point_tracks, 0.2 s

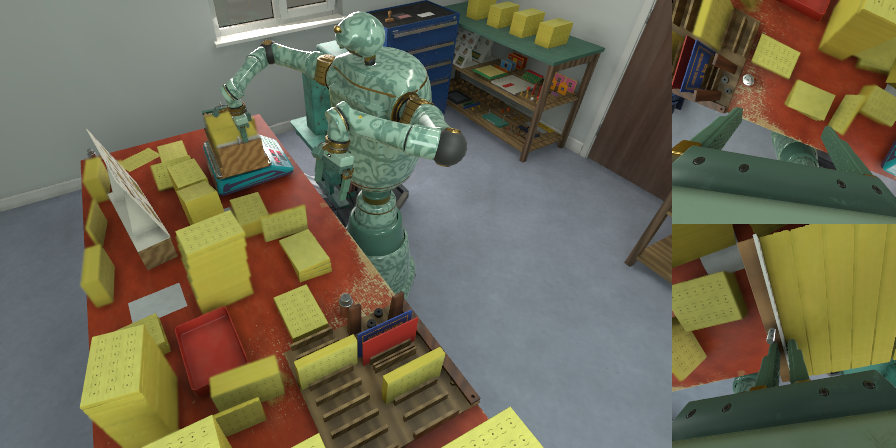R -382 -358 1715, 7 72 69, -40 -62 68, 13. L -18 -111 1214, -15 82 56, -61 -52 60, 110. Base. Camera 1156, -4 -73 -68
0: (236.9, 111.5, 1.632)
1: (244.8, 139.3, 1.704)
2: (242.8, 135.6, 1.726)
10: (335.4, 148.4, 1.147)
11: (316.3, 175.6, 1.252)
12: (342.7, 196.2, 1.175)
base: (0.000, 0.000, 0.000)

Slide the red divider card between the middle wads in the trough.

0: (236.7, 111.0, 1.631)
1: (244.6, 138.9, 1.704)
2: (242.7, 135.2, 1.726)
10: (335.4, 148.3, 1.147)
11: (316.3, 175.5, 1.252)
12: (342.7, 196.1, 1.175)
